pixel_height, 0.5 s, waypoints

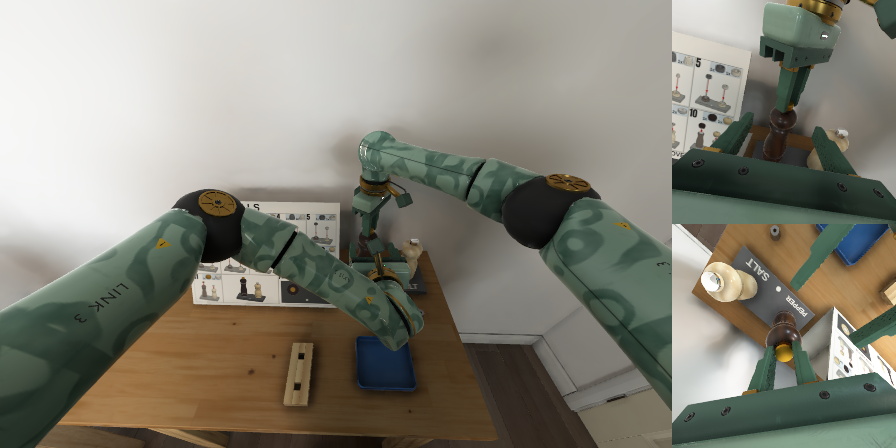R 90 397 451, 1 100 0, -60 1 -80, 23. L 86 392 373, 0 27 96, 100 0 0, 82. Base. Camera 603, 0 65 76, 100 0 0

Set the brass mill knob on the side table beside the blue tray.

R368228205498367501477 L371247211
